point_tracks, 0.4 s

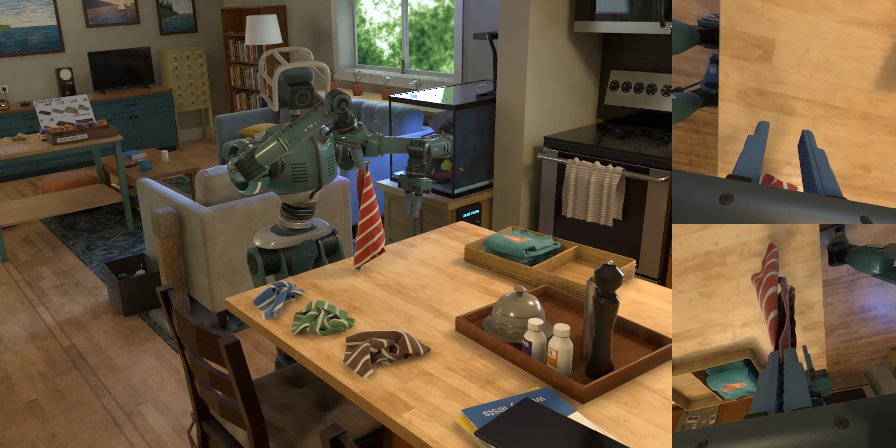R 73 -178 1986, 32 81 50, -59 -24 77, 3. L 246 -36 2175, -9 97 22, 59 23 -77, 30. Base. Camera 843, -5 -94 -33
0: (347.1, 128.0, 1.926)
1: (362.1, 164.0, 1.977)
2: (357.2, 162.7, 1.995)
10: (414.6, 175.6, 2.148)
11: (415.6, 213.6, 2.155)
12: (405.2, 210.3, 2.194)
base: (0.000, 0.000, 0.000)

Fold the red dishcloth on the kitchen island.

0: (347.1, 128.1, 1.926)
1: (362.3, 164.1, 1.976)
2: (357.1, 162.7, 1.996)
10: (414.6, 175.6, 2.148)
11: (415.6, 213.6, 2.156)
12: (405.2, 210.3, 2.194)
